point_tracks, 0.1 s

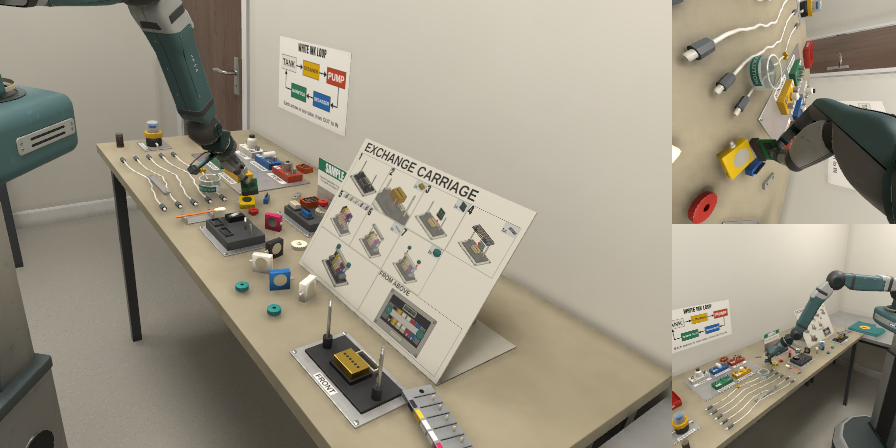R -239 -121 1360, 53 65 54, -34 -42 84, 0, tips 16 37 123, 17 50 125, 6 45 65. Base. Camera 541, 7 -90 -42
0: (215.8, 144.6, 1.295)
1: (246.2, 179.0, 1.352)
2: (244.7, 176.4, 1.369)
3: (0.016, 0.037, 0.123)
4: (0.017, 0.050, 0.125)
5: (0.006, 0.045, 0.065)
base: (0.000, 0.000, 0.000)

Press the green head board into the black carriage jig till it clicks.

0: (216.4, 130.0, 1.269)
1: (247.4, 165.7, 1.325)
2: (246.0, 163.2, 1.342)
3: (0.018, 0.041, 0.122)
4: (0.018, 0.046, 0.124)
